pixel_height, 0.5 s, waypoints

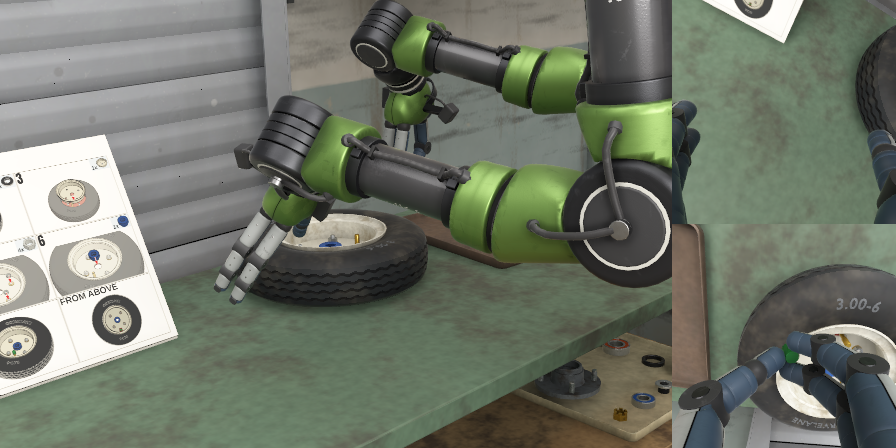R 93 342 1374, -6 99 8, -62 3 -78, 0, tips 0 -8 145, 12 11 147, -12 3 145. L -98 353 1055, -39 81 43, 52 -20 83, 126, tips 0 76 145, 12 -74 147, -12 -74 146. Base. Camera 505, -1 29 96, 100 4 0

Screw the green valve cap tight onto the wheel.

R358199139497358488500t500502499i500494498m500500500 L267255152t500500500i500500500m500500500 B500500500
